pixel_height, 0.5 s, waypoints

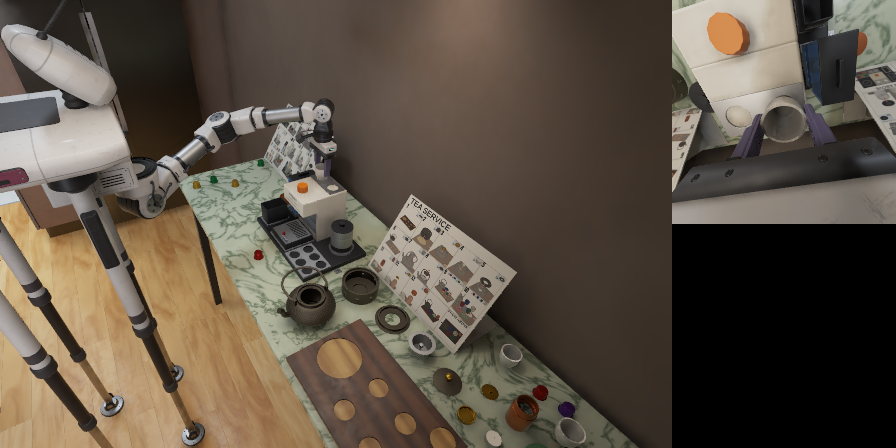R -21 709 1217, 0 100 0, -54 0 84, 54. Base. Camera 964, 3 62 78, 100 -4 0

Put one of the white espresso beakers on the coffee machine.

R321169253500501498515 B500500500
